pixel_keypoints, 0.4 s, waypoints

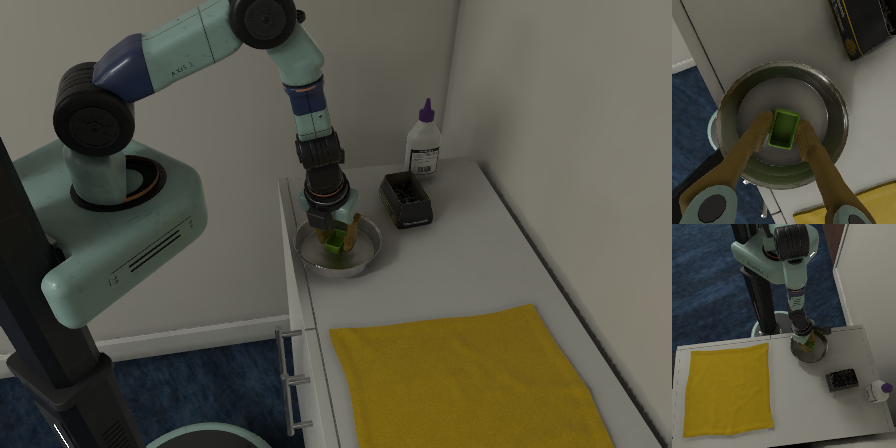R 2 21 946, 12 56 82, 91 28 -32, 29. Camera 679, 0 -76 -65

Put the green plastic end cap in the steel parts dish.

R491460507484516509517532504
